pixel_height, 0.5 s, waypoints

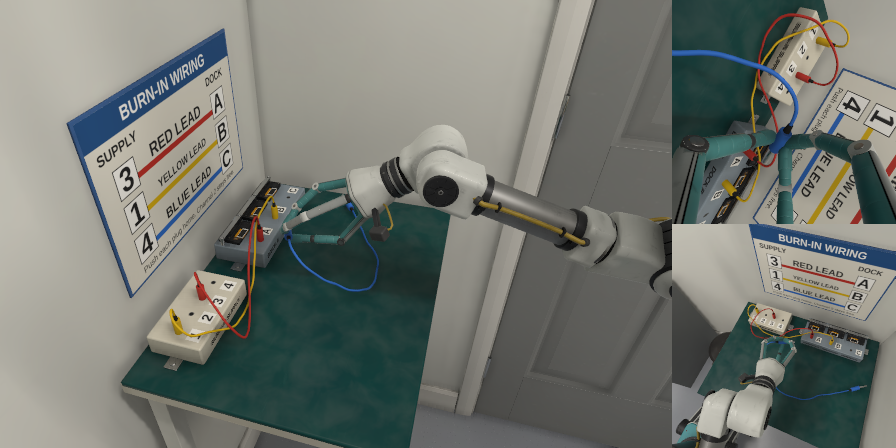R -85 523 671, -82 56 11, -54 -83 15, 7, tips 0 -16 199, 5 5 197, -5 5 197. Base. Camera 669, 0 60 80, 100 0 0

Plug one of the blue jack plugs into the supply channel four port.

R259237148417564529502t500524491i494482494m505484495 B500500500
